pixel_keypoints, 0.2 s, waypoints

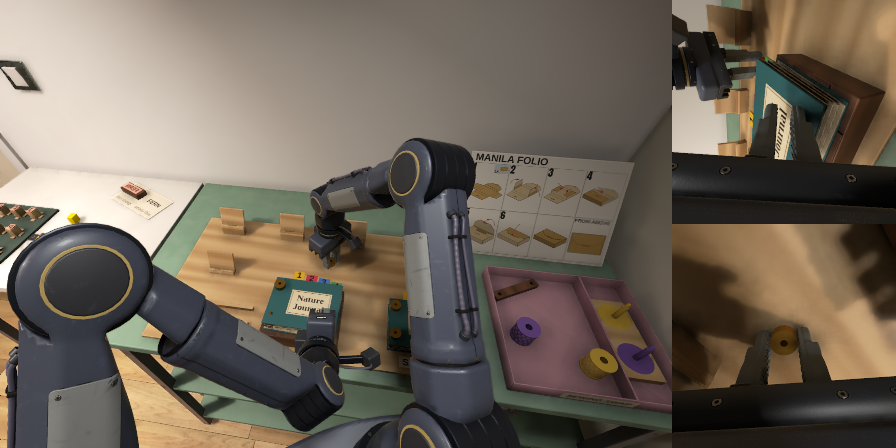R -13 100 873, 0 70 71, -69 52 -51, 24. L -22 195 661, 4 -19 98, -3 98 19, 12. Base. Camera 714, 0 -70 -71

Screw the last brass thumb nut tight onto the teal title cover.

R493508500499547498489559503 L483689505488653505489627504 B500500500
